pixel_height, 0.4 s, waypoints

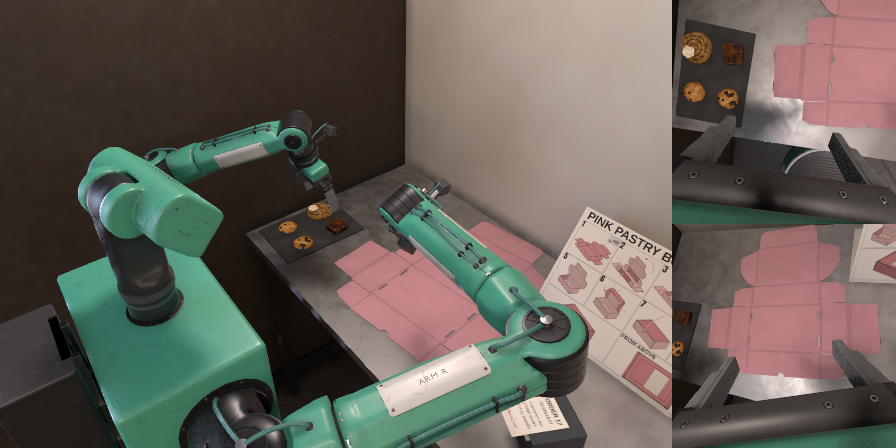R 136 785 936, 24 83 49, 79 13 -60, 110. L -91 811 1184, 20 97 15, 55 1 -83, 110. Base. Camera 1083, -4 61 79, 100 7 0

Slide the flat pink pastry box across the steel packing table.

R422276271465535516500 L320194271 B500500500
